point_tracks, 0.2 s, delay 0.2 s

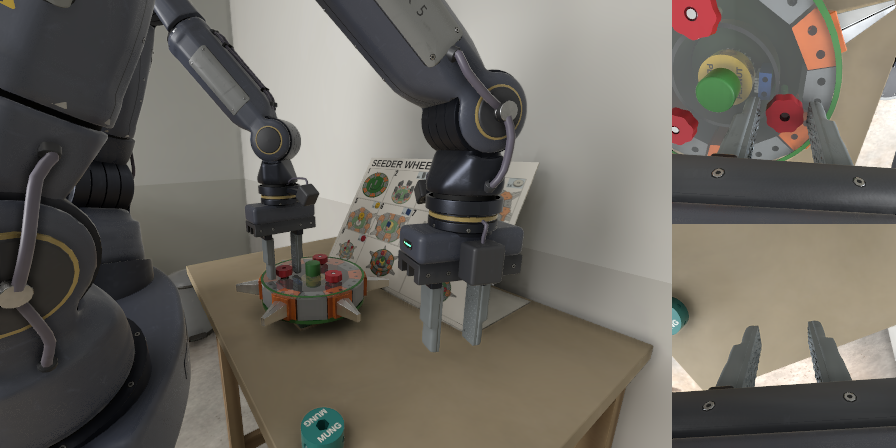R 125 119 339, 1 97 24, 98 -7 21, 38. L -94 81 564, 1 97 24, -83 14 -54, 38. Base. Camera 300, -2 -97 -24
0: (459.8, 225.6, 0.310)
1: (426.2, 336.8, 0.333)
2: (474.6, 329.2, 0.345)
10: (279.3, 202.0, 0.535)
11: (267.7, 271.4, 0.548)
12: (297.6, 264.2, 0.580)
base: (0.000, 0.000, 0.000)

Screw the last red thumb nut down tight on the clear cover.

0: (459.7, 225.5, 0.310)
1: (426.1, 336.8, 0.332)
2: (474.5, 329.2, 0.345)
10: (279.3, 202.1, 0.535)
11: (278.1, 269.3, 0.557)
12: (287.8, 266.4, 0.570)
